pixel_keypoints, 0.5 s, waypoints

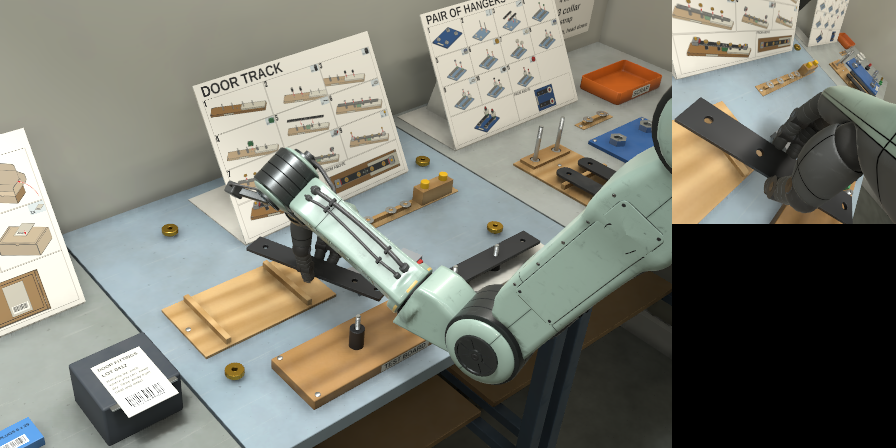R -29 63 1409, -4 82 57, 51 -48 71, 33, tips 19 29 148, 31 81 150, 8 82 150, -13 49 70. Base. Camera 1812, 4 -82 -57

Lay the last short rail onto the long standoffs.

R510469468507577471506553467t504537486i497479494m499481493r500502498 B500500500
